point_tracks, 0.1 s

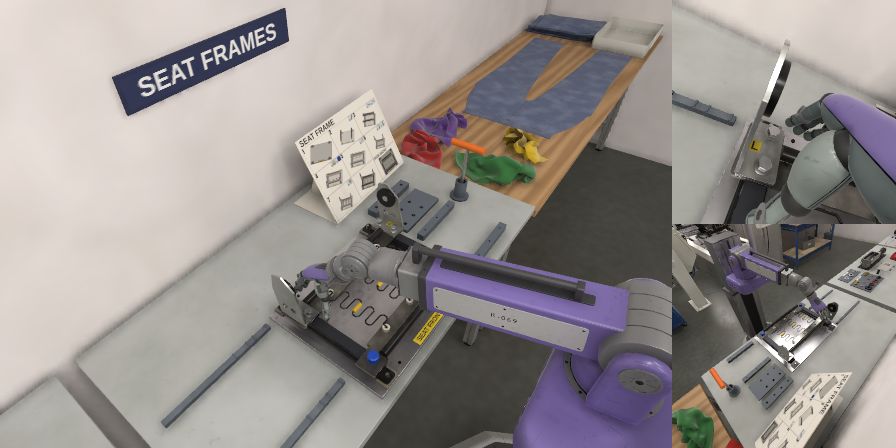R -62 192 1111, -14 83 53, -67 -48 57, 93, tips 15 -10 122, 21 103 119, 4 104 123, -13 104 120, -29 100 99. Base. Camera 999, -4 -73 -68
0: (315.7, 262.3, 1.047)
1: (325.0, 313.8, 1.079)
2: (295.9, 287.7, 1.143)
3: (0.015, -0.010, 0.122)
4: (0.021, 0.103, 0.119)
5: (0.004, 0.104, 0.123)
6: (-0.013, 0.104, 0.120)
7: (-0.029, 0.100, 0.099)
base: (0.000, 0.000, 0.000)

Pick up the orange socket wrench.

0: (323.1, 252.8, 1.052)
1: (329.7, 303.4, 1.087)
2: (304.7, 278.6, 1.149)
3: (0.015, -0.001, 0.122)
4: (0.021, 0.096, 0.122)
5: (0.004, 0.093, 0.123)
6: (-0.013, 0.095, 0.120)
7: (-0.028, 0.091, 0.104)
